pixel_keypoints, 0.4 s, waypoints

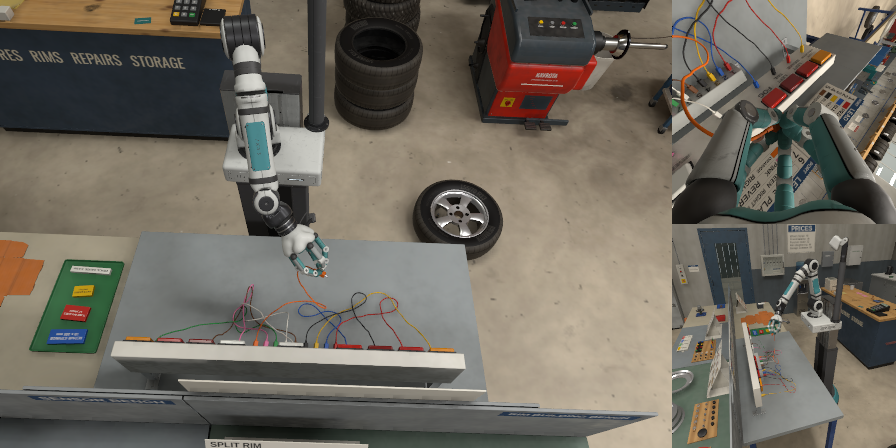R -45 130 1270, 56 77 32, 7 34 -94, 4, tips 0 -16 145, 7 -7 139, 5 3 138, -4 8 140, -14 3 143. Base. Camera 2393, 4 -54 -84

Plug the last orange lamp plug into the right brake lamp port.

R413530530435578525433586519t500524483i482510485m488487485r511482484l531488479 B500500500
